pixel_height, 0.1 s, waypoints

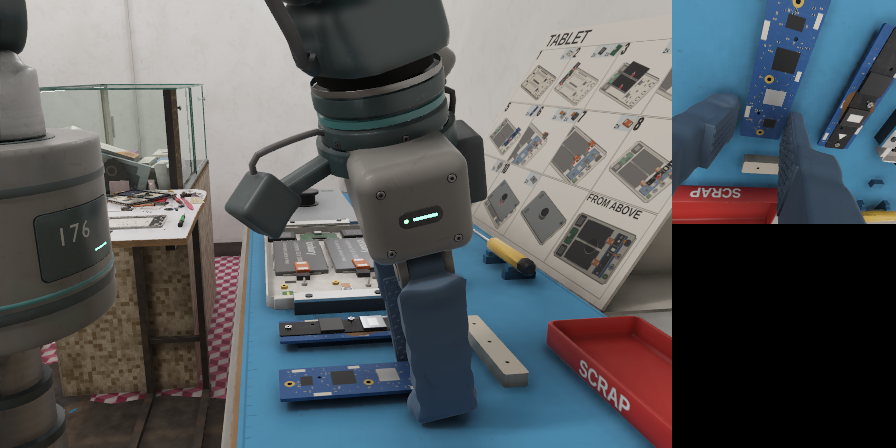R 53 163 313, 20 95 24, -13 -22 97, 36. Base. Camera 203, 0 26 97, 100 0 0

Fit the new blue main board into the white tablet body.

R415341043500500501501 B500500500
